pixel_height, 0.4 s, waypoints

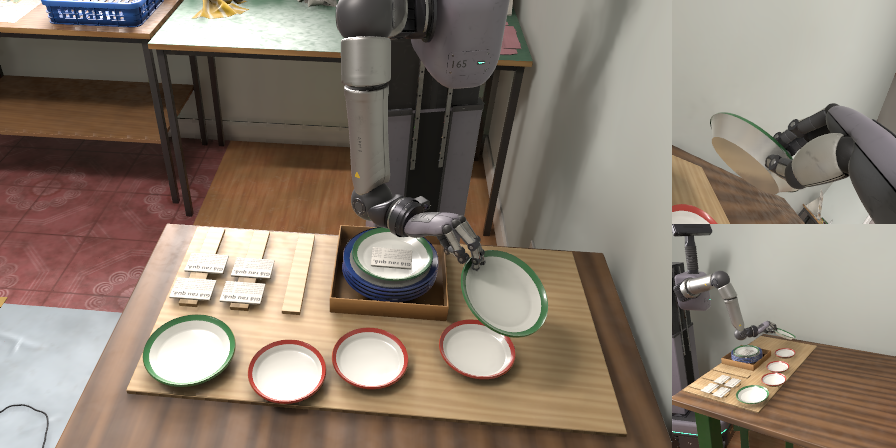R 217 642 713, 59 58 -56, 41 -82 -40, 0, tips 13 35 103, 20 45 105, 4 45 106, -9 36 47. Base. Camera 796, 0 62 78, 100 -1 0

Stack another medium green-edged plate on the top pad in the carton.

R411224160500506500501t502512495i498490496m500490494r500500500
